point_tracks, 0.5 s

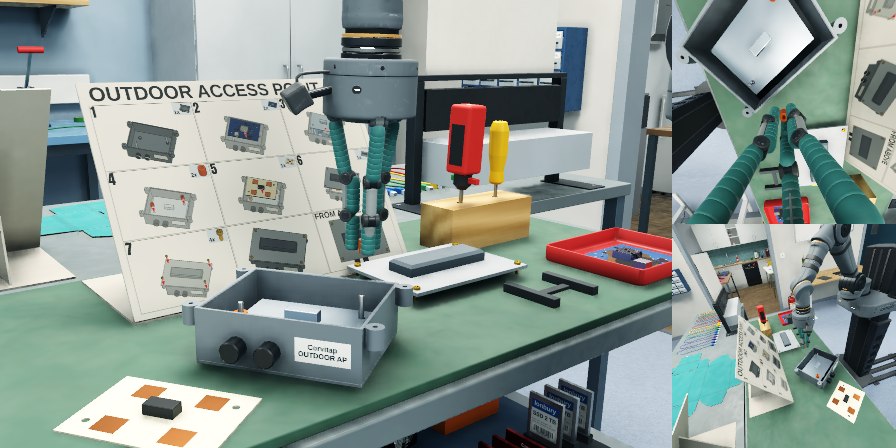R 32 18 787, -2 97 24, -95 -10 29, 12. Camera 314, 1 -97 -24
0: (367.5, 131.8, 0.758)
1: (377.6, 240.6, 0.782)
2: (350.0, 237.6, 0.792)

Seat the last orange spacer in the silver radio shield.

0: (364.1, 157.1, 0.699)
1: (374.0, 273.5, 0.724)
2: (348.5, 270.6, 0.732)
